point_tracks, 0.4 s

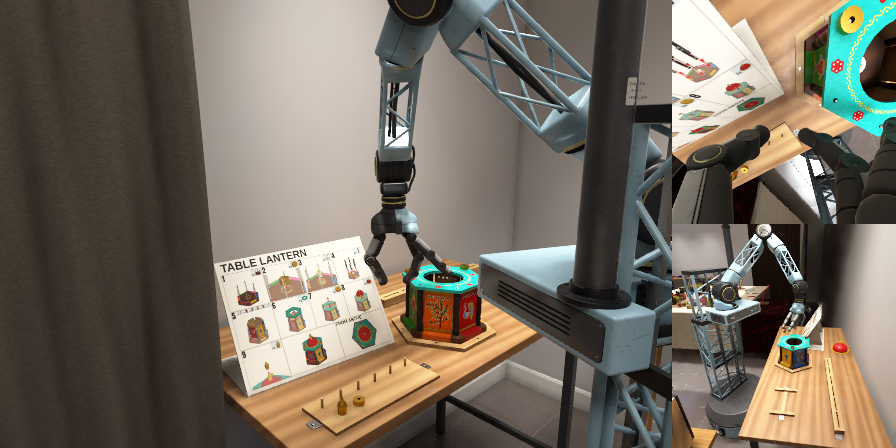R 149 132 1184, 4 98 18, 100 -5 6, 38, tips 0 -31 175, 30 124 157, 0 30 178, -30 125 157. Base. Camera 1377, -2 -98 -21
0: (393.2, 228.5, 1.163)
1: (382.8, 276.0, 1.183)
2: (405.4, 274.6, 1.186)
3: (0.000, -0.031, 0.175)
4: (0.030, 0.124, 0.157)
5: (0.000, 0.030, 0.178)
6: (-0.030, 0.125, 0.157)
base: (0.000, 0.000, 0.000)

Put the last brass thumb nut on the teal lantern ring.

0: (381.7, 242.9, 1.073)
1: (373.2, 296.0, 1.079)
2: (392.2, 290.4, 1.111)
5: (0.000, 0.030, 0.179)
6: (-0.030, 0.126, 0.156)
